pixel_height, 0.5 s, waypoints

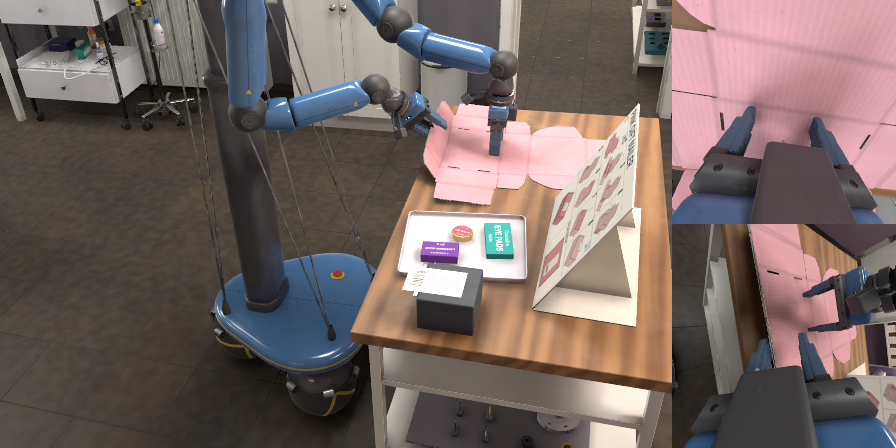R 195 910 1770, 70 67 25, 72 -67 -19, 40. L 359 974 1785, -4 100 1, -27 0 -96, 78. Base. Camera 990, -4 56 83, 100 8 0

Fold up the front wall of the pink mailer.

R457133069507497513494 L493146006500501501500 B500500500
